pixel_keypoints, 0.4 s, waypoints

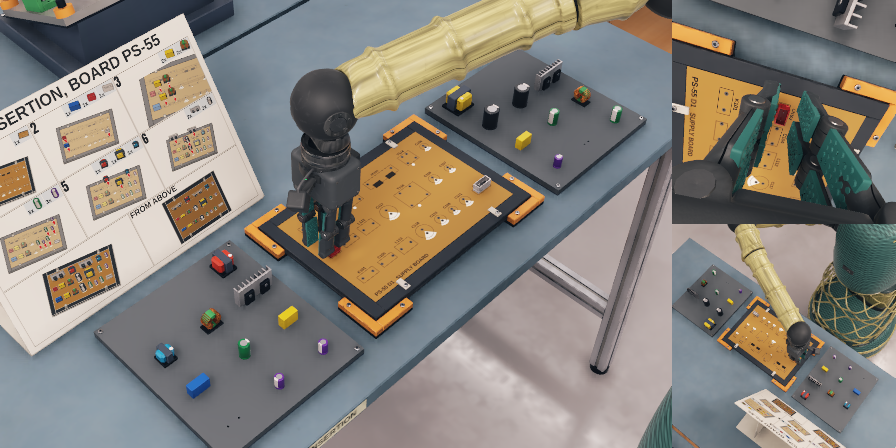R -14 13 1405, 0 69 72, -70 -52 49, 19. Camera 1102, 0 -69 -72

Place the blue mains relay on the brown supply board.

R413513429430622432406593435
